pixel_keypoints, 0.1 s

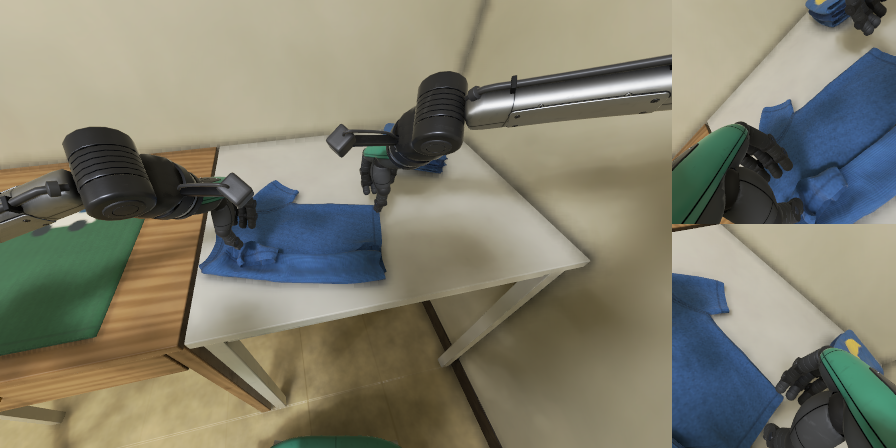R 71 -51 475, 0 68 73, -22 -71 67, 34, tips 15 22 124, 21 72 126, 4 72 126, -13 72 122, -28 75 110. L -160 13 436, 5 68 73, -14 73 -67, 30, tips 15 -24 124, 21 -69 125, 4 -69 126, -12 -70 121, -28 -72 109. Base. Head 0 34. Camera 407, 0 -68 -74

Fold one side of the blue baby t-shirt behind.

R545368500542473495532443503t500500500i500500500m500500500r500500500l500500500 L377435486399538484412501493t500500500i500500500m500500500r500500500l500500500 B500500500
